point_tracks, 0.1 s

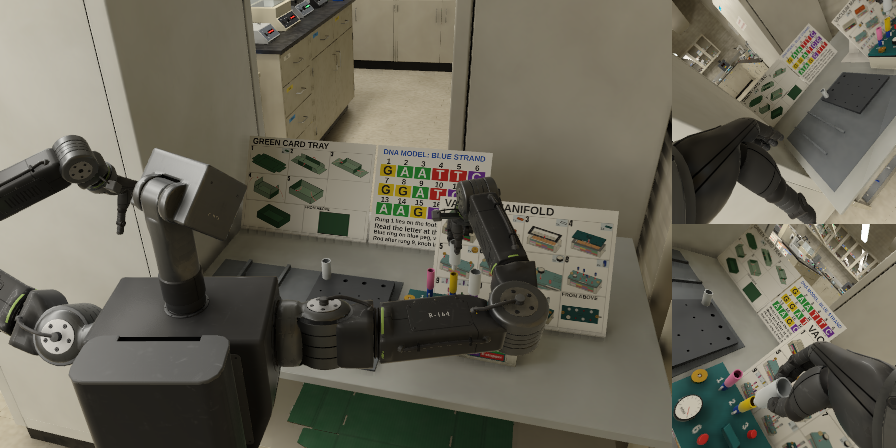R 269 48 1344, 4 86 50, -2 -50 86, 19, tips 13 23 105, 20 54 106, 5 54 106, -8 33 53, -16 31 49. L -419 -11 1261, 4 86 50, -46 46 -76, 81, tips 13 10 103, 18 -89 104, 3 -90 105, -11 -90 102, -24 -88 86. Base. Camera 1780, -4 -86 -50
0: (458.0, 197.1, 1.284)
1: (456.3, 248.9, 1.327)
2: (453.0, 239.8, 1.361)
3: (0.013, 0.023, 0.105)
4: (0.020, 0.054, 0.106)
5: (0.005, 0.054, 0.106)
6: (-0.008, 0.033, 0.053)
7: (-0.016, 0.031, 0.049)
10: (123.9, 166.2, 1.200)
11: (118.9, 229.2, 1.223)
12: (153.0, 207.4, 1.299)
13: (0.013, 0.010, 0.103)
14: (0.018, -0.089, 0.104)
15: (0.003, -0.090, 0.105)
16: (-0.011, -0.090, 0.102)
17: (-0.024, -0.088, 0.086)
base: (0.000, 0.000, 0.000)

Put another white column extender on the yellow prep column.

0: (458.1, 197.6, 1.285)
1: (455.5, 247.6, 1.336)
2: (453.5, 241.9, 1.356)
3: (0.013, 0.031, 0.103)
4: (0.019, 0.049, 0.105)
5: (0.005, 0.051, 0.105)
6: (-0.008, 0.034, 0.053)
10: (123.9, 166.2, 1.200)
11: (119.0, 229.2, 1.223)
12: (153.0, 207.4, 1.299)
